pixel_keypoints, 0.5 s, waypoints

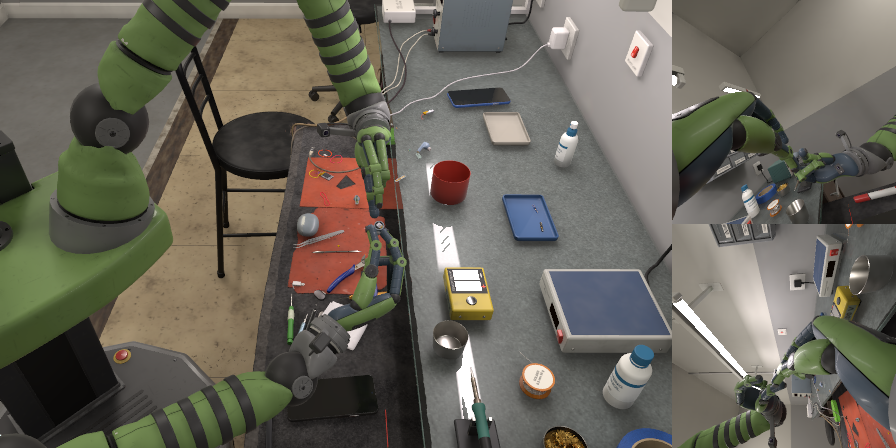R 61 19 923, 8 -97 22, 97 12 19, 0, tips 17 34 146, 16 55 144, 6 34 76. L 64 -31 937, 8 96 -27, -5 27 96, 13, tips 17 -21 147, 15 -64 144, 5 -33 82. Camera 895, 0 -73 -68

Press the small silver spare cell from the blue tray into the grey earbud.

R532631500t499503500i500497499m500500498 L533371501539479496540470501t498498500i500503499m501500498
